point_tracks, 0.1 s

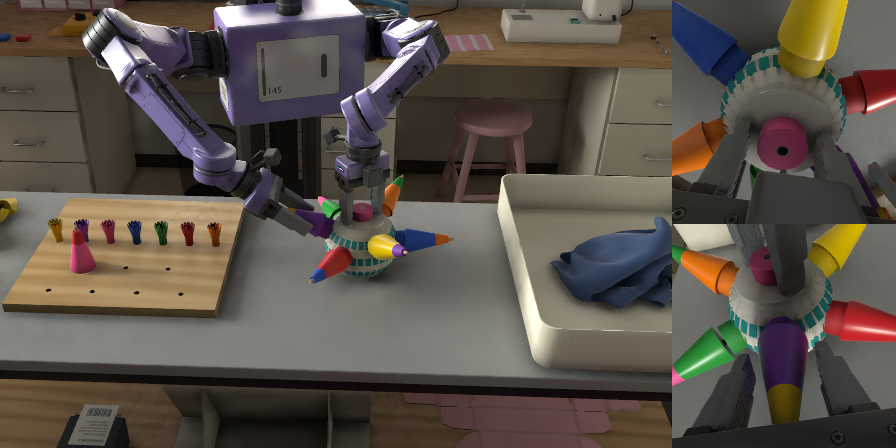R -61 -10 1577, 81 51 30, -3 54 -84, 55. L 50 -24 1563, 0 85 53, -86 27 -44, 58. Base. Camera 940, 0 -85 -53
0: (252.9, 186.1, 1.542)
1: (305.2, 207.8, 1.609)
2: (302.7, 228.3, 1.546)
10: (362.0, 155.9, 1.499)
11: (343.7, 215.9, 1.546)
12: (377.3, 205.2, 1.581)
base: (0.000, 0.000, 0.000)

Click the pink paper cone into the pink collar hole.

0: (242.0, 178.6, 1.533)
1: (294.3, 201.5, 1.601)
2: (291.7, 221.5, 1.538)
10: (362.3, 144.0, 1.486)
11: (343.7, 204.9, 1.533)
12: (377.7, 194.4, 1.567)
